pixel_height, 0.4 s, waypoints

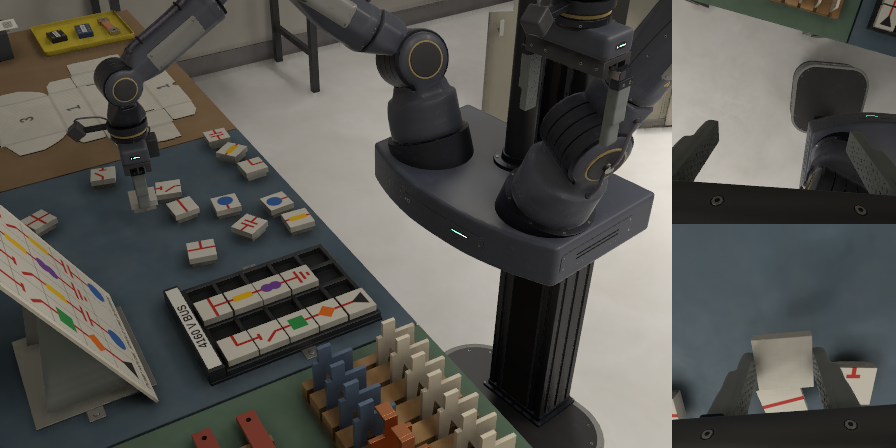R -385 787 1239, 0 100 0, -33 0 94, 47. L 261 455 862, 0 100 0, -60 0 80, 110. Base. Camera 850, -2 57 82, 100 4 0

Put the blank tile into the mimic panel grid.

R207207079500493500490 L566115395500500500500 B500500500
